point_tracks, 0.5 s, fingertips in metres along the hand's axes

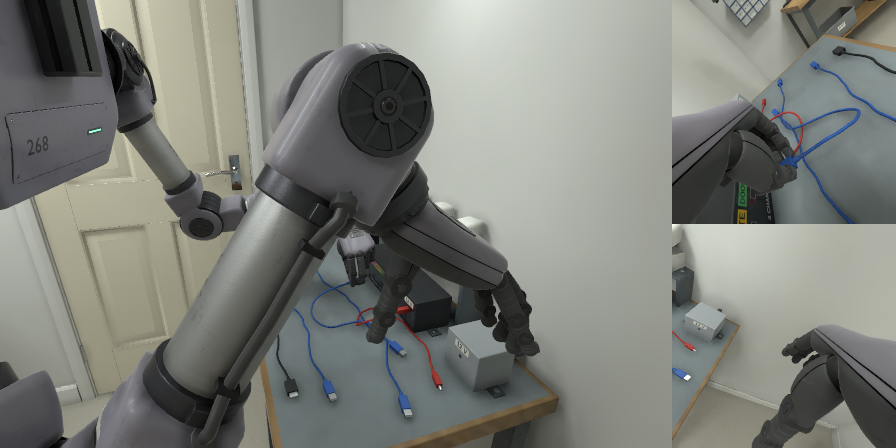R 97 98 343, 0 93 37, 99 -4 11, 96, tips 15 -12 123, 26 105 124, 5 106 125, -16 106 122, -40 102 103. L 41 133 872, 10 93 35, -34 -30 89, 9, tips 14 -36 124, 22 -59 125, 5 -60 125, -12 -43 55, -28 -40 51. Base. Camera 514, 0 -93 -37
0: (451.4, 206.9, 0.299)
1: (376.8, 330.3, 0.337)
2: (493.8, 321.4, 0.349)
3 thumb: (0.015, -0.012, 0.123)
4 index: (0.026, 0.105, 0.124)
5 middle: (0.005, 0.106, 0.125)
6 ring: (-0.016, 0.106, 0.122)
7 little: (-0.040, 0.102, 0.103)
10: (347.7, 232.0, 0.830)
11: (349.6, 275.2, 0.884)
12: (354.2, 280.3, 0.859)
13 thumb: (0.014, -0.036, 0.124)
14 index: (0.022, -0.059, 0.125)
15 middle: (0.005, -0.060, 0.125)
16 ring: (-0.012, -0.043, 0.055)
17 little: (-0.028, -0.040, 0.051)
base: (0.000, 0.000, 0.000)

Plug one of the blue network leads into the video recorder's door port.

0: (451.9, 206.7, 0.299)
1: (377.1, 330.0, 0.337)
2: (494.0, 321.1, 0.349)
10: (363.3, 236.3, 0.840)
11: (365.1, 279.5, 0.891)
12: (368.2, 283.1, 0.873)
13 thumb: (0.020, -0.073, 0.105)
14 index: (0.019, -0.038, 0.116)
15 middle: (0.005, -0.041, 0.115)
16 ring: (-0.012, -0.043, 0.056)
17 little: (-0.027, -0.040, 0.051)
